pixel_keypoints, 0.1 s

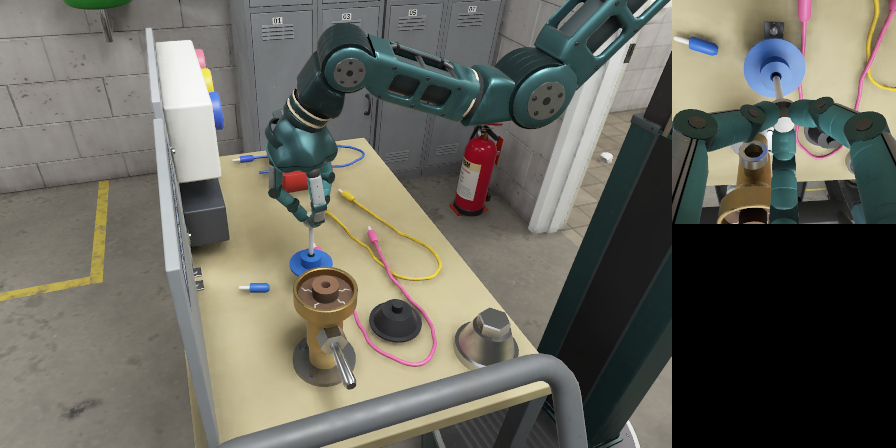R -38 -16 745, 9 80 59, 99 1 -16, 9, tips 0 -13 151, 11 6 152, -12 7 152. Camera 583, 3 -80 -60

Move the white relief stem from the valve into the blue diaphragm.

R464382505468488504481488506t500509496i483490489m517491489
